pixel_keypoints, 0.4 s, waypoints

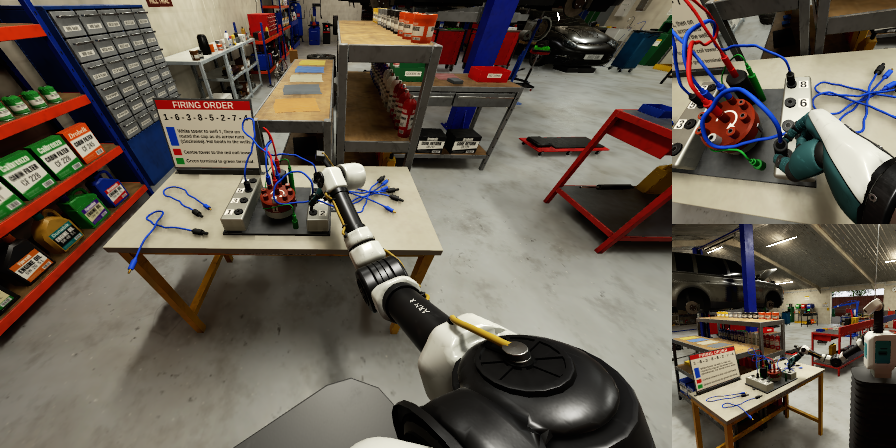R -83 -83 834, -68 57 46, 18 -49 86, 5, tips 16 35 123, 15 66 125, 7 45 63, -10 43 56, -22 42 51. Base. Head -30 42. Camera 652, 1 -72 -69

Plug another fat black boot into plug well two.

R496435473475465505477463492t502535482i510452471m500500500r500500500l500500500 B500500500
